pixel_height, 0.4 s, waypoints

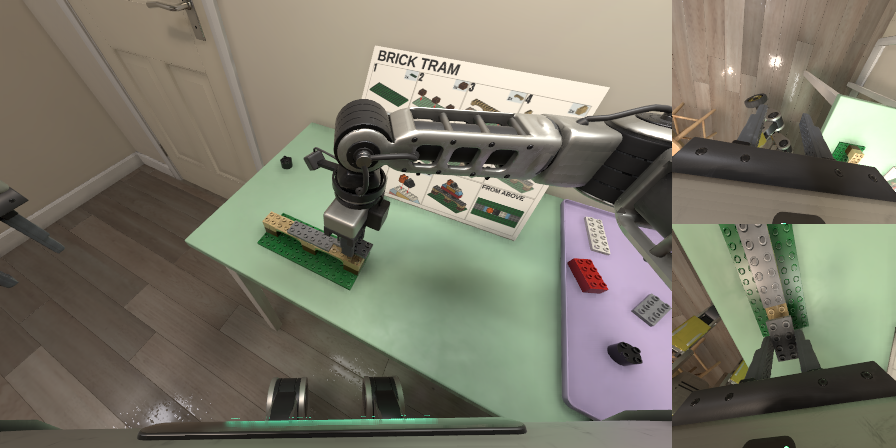R 31 371 244, 1 100 0, 49 0 87, 31. L -402 289 160, 0 100 0, 47 0 88, 46. Base. Head -1 53. Camera 460, 0 80 61, 100 0 0

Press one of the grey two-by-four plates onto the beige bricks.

R348244075501497500469 L026258171500500500499 B500500500
